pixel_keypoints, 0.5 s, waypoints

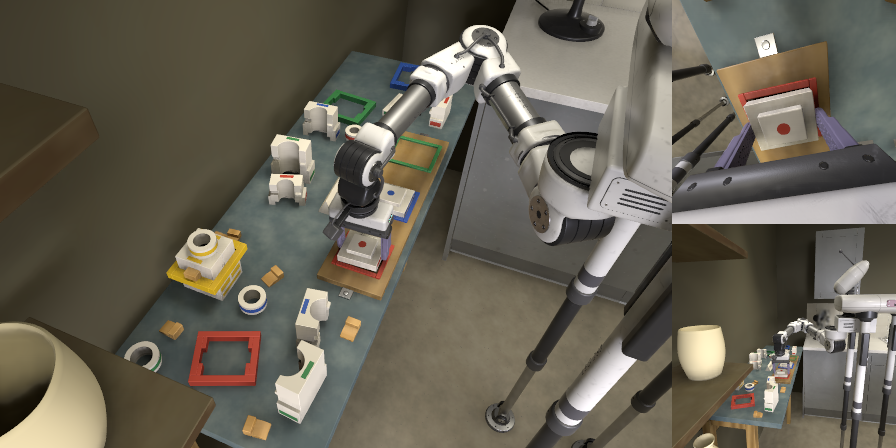R 53 45 1023, 8 65 76, -92 -25 30, 81. Base. Camera 830, 0 -67 -74

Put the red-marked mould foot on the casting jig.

R529473510549546510506526503 B500500500
